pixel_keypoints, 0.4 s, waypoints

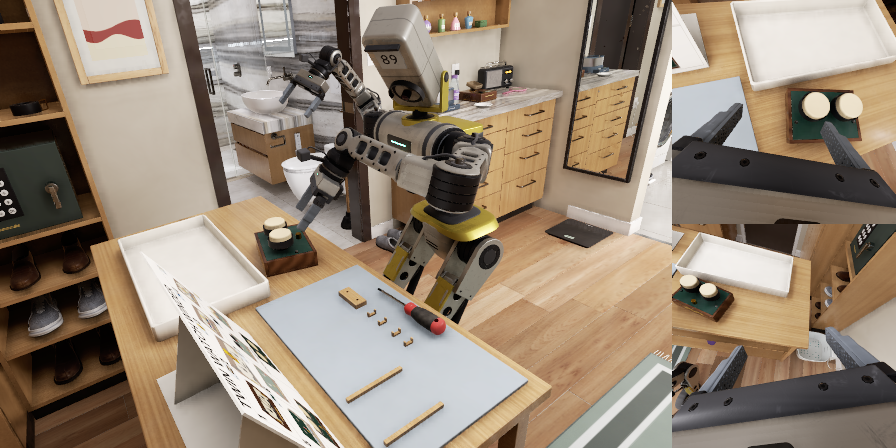R -138 -394 1431, -57 82 -3, -74 -51 44, 110. L -82 -22 1032, -56 77 30, -10 -42 90, 110. Base. Camera 1408, -8 -90 -43

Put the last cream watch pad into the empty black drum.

R479281500472335500445313500 L506421466476467469478500466 B500500500
